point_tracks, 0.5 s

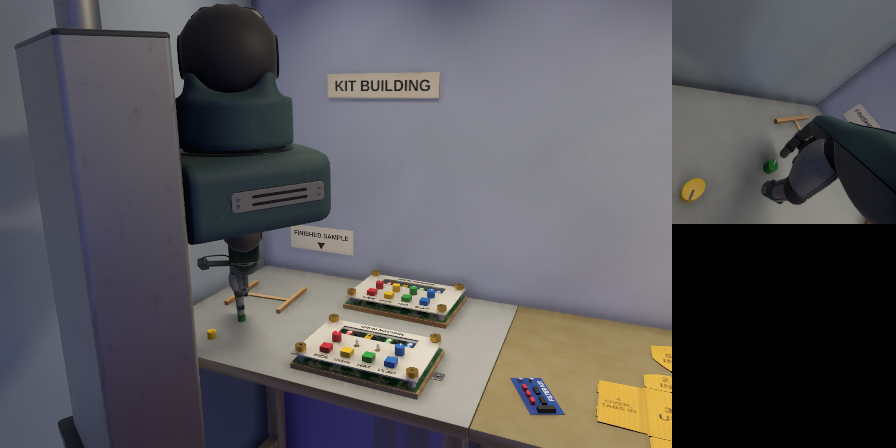R -221 190 1264, 1 97 26, -17 -26 95, 26, tips 16 18 125, 15 75 125, 6 44 74. Base. Camera 550, -1 -97 -26
0: (236.9, 255.8, 1.233)
1: (240.0, 308.9, 1.242)
2: (239.9, 301.0, 1.286)
3: (0.016, 0.018, 0.125)
4: (0.015, 0.075, 0.125)
5: (0.006, 0.044, 0.074)
base: (0.000, 0.000, 0.000)

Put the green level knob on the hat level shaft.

0: (237.2, 260.3, 1.246)
1: (240.2, 311.9, 1.260)
2: (240.1, 305.8, 1.294)
3: (0.015, 0.026, 0.125)
4: (0.015, 0.068, 0.125)
5: (0.006, 0.043, 0.074)
